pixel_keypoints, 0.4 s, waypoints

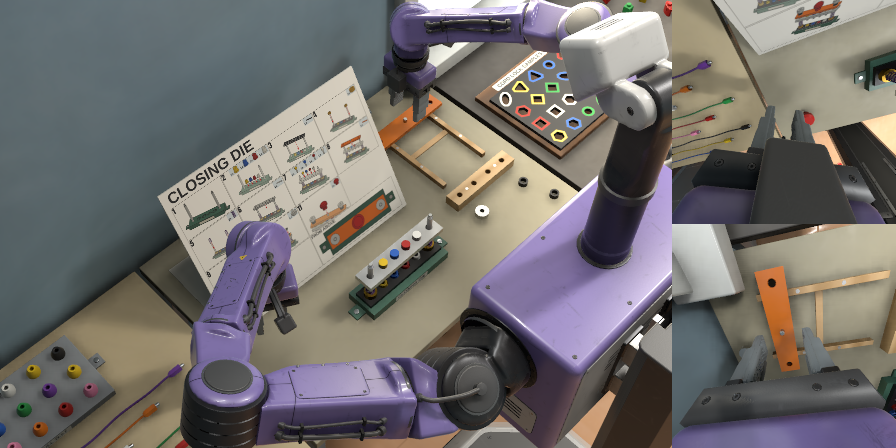R 141 -232 1919, 3 59 81, 70 57 -44, 50. L -106 157 1568, 2 58 81, 97 -21 12, 26. Base. Camera 1496, -2 -58 -81

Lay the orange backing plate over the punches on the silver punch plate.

R569282519555331518580359519 L428585500 B500500500
